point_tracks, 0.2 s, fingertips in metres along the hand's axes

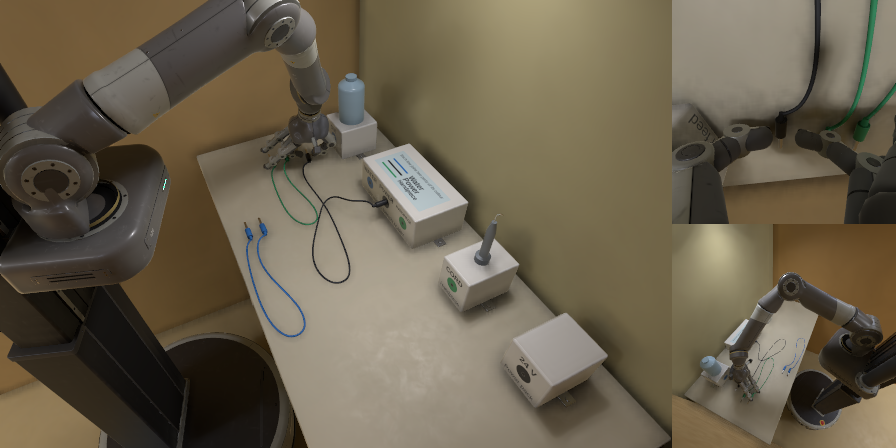R -87 -211 1300, -9 47 88, -97 16 -18, 24, tips 0 -25 158, 30 124 157, 0 22 160, -30 124 157. Base. Camera 816, -3 -69 -72
0: (307.5, 127.4, 1.194)
1: (313.4, 152.7, 1.304)
2: (299.2, 154.5, 1.296)
3 thumb: (0.000, -0.025, 0.158)
4 index: (0.030, 0.124, 0.157)
5 middle: (0.000, 0.022, 0.160)
6 ring: (-0.030, 0.124, 0.157)
base: (0.000, 0.000, 0.000)

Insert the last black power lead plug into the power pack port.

0: (307.9, 131.5, 1.203)
1: (313.7, 156.2, 1.313)
2: (299.6, 158.1, 1.305)
3 thumb: (0.000, -0.024, 0.158)
6 ring: (-0.030, 0.124, 0.158)
